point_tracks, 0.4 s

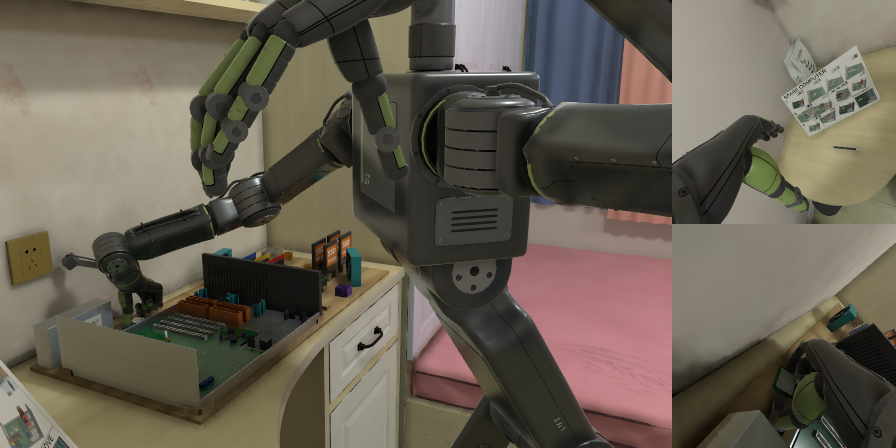R -435 219 1279, 0 97 25, 11 -25 96, 28, tips 16 17 107, 16 77 107, 6 44 74, -10 40 66, -22 39 60. L -18 -37 375, 0 96 26, 97 -7 23, 96, tips 15 12 123, 21 -106 124, 4 -106 125, -13 -107 122, -28 -104 102. Base. Camera 531, -1 -97 -25
0: (131.6, 271.1, 1.250)
1: (131.2, 327.8, 1.256)
2: (140.8, 318.8, 1.302)
3: (0.016, 0.017, 0.107)
4: (0.016, 0.077, 0.107)
5: (0.006, 0.044, 0.074)
6: (-0.010, 0.040, 0.066)
7: (-0.022, 0.039, 0.060)
10: (304.0, -36.5, 0.344)
11: (392.7, 162.3, 0.389)
12: (214.9, 170.1, 0.362)
13: (0.015, 0.012, 0.123)
14: (0.021, -0.106, 0.124)
15: (0.004, -0.106, 0.125)
16: (-0.013, -0.107, 0.122)
17: (-0.028, -0.104, 0.102)
base: (0.000, 0.000, 0.000)

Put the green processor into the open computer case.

0: (131.7, 271.5, 1.250)
1: (132.3, 327.3, 1.261)
2: (140.1, 319.9, 1.298)
3: (0.017, 0.023, 0.106)
4: (0.017, 0.068, 0.107)
7: (-0.021, 0.039, 0.060)
10: (303.8, -36.5, 0.344)
11: (392.5, 162.4, 0.389)
12: (214.5, 170.1, 0.361)
